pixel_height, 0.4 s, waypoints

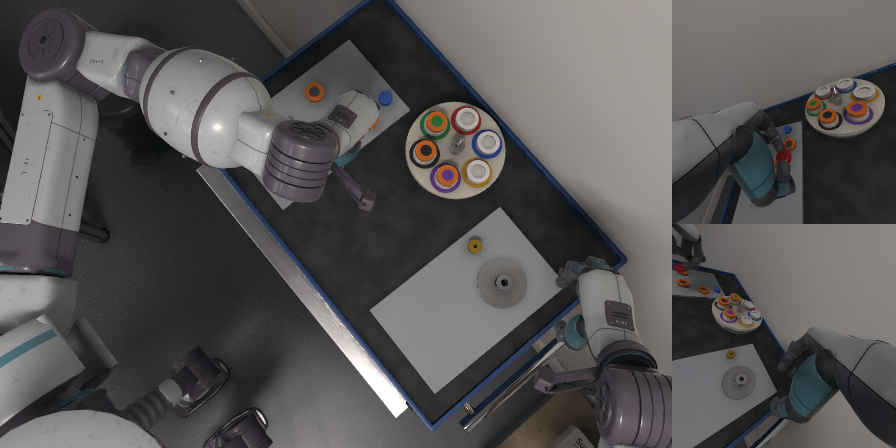R 346 886 26, 0 100 1, 27 -1 96, 46, tips 21 25 153, 34 92 155, 9 91 155. L 25 943 296, 0 100 0, -46 0 -89, 8, tips 24 -37 132, 27 -76 135, 9 -55 80. Base. Camera 1042, 0 99 17, 100 0 0

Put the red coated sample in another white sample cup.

R567305155500500500501t500500500i500500500m500500500 L440112127502444500492t502487495i502514494m500500500 B500500500
